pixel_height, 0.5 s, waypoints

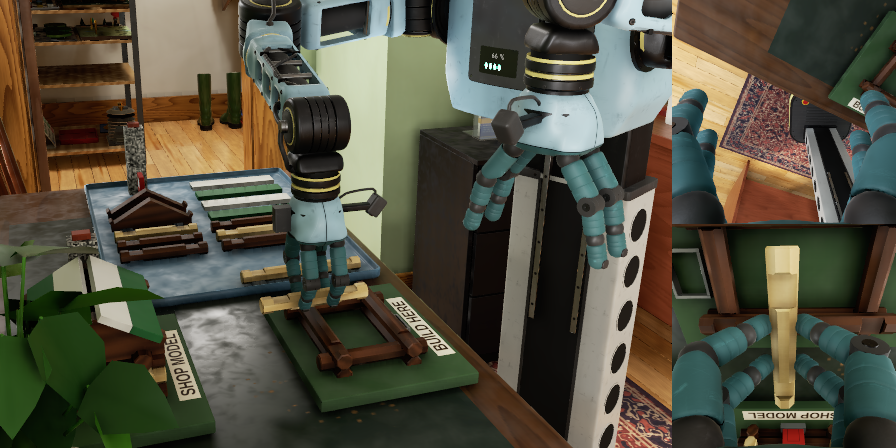R -21 449 945, 0 100 1, 33 1 -94, 14, tips 19 -15 130, 19 15 130, -19 15 130, -19 -15 130. L 197 272 720, 0 100 0, -72 0 69, 112, tips 19 66 131, 19 -66 131, -19 -66 131, -19 66 131. Base. Camera 527, 0 35 94, 100 -1 0

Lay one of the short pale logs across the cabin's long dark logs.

R373322070500500499487t500514494i500476488m500477489r500522489 L541228254 B500500500
